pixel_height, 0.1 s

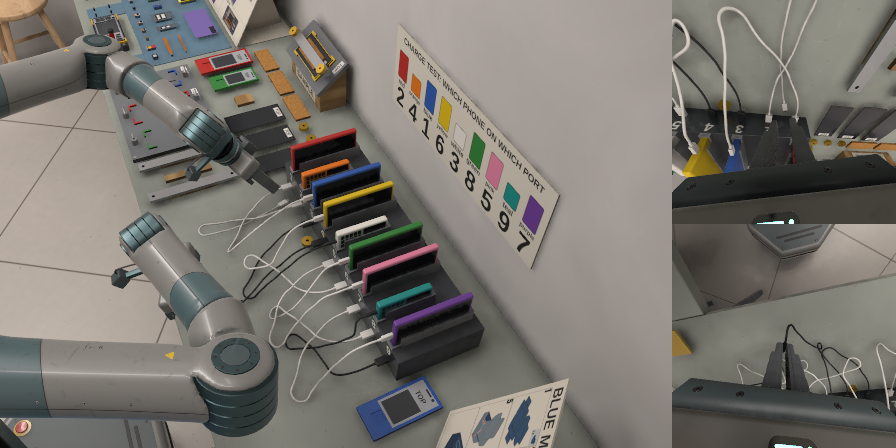R -236 1020 646, 26 97 2, -7 0 100, 7. L -156 1029 1021, 41 86 30, -64 4 76, 22. Base. Camera 1122, 0 75 66, 100 0 0

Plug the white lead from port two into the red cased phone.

R212320102500500500493 L269190068503499503500
